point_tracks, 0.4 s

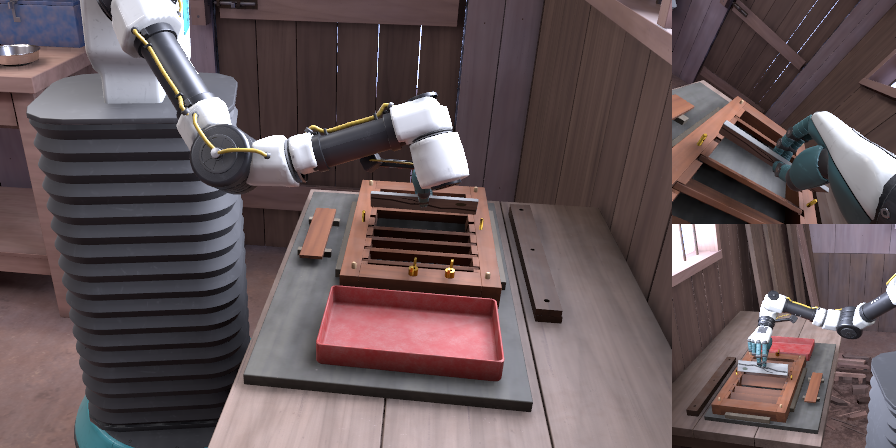R 155 -48 1161, 4 63 78, 12 -78 62, 3, tips 15 37 124, 24 55 125, 7 55 126, -10 43 55, -22 41 51. Base. Camera 603, 1 -89 -46
0: (427.4, 146.9, 1.067)
1: (422.7, 200.7, 1.154)
2: (423.2, 191.0, 1.168)
3: (0.015, 0.037, 0.124)
4: (0.024, 0.055, 0.125)
5: (0.007, 0.055, 0.126)
6: (-0.010, 0.043, 0.055)
7: (-0.022, 0.041, 0.051)
base: (0.000, 0.000, 0.000)

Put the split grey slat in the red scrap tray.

0: (428.1, 148.6, 1.033)
1: (422.9, 211.1, 1.105)
2: (423.2, 203.4, 1.120)
3: (0.016, 0.047, 0.120)
4: (0.023, 0.050, 0.124)
5: (0.006, 0.048, 0.123)
6: (-0.010, 0.044, 0.055)
7: (-0.021, 0.041, 0.051)
